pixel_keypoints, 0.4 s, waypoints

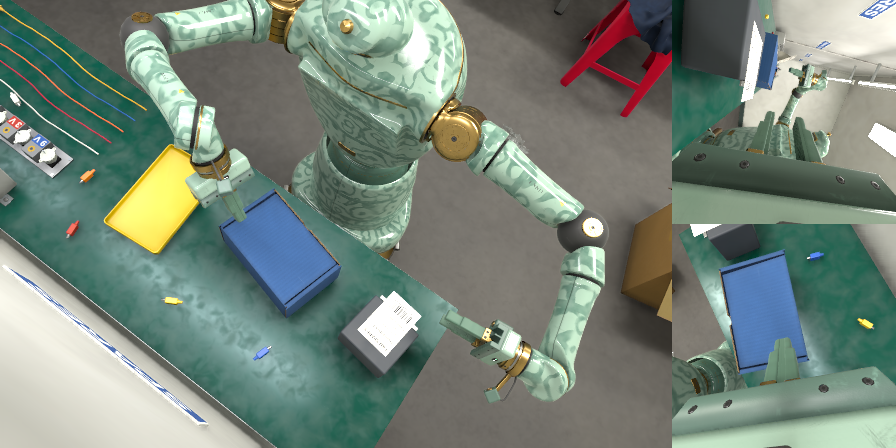R -191 -19 978, 22 68 70, -77 56 -31, 0. L 219 184 962, -86 -49 13, 8 -39 -92, 27. Base. Camera 1078, 9 -38 -92

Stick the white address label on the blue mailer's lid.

R379415500408479501397489499 L666688505614637505607645505 B500500500
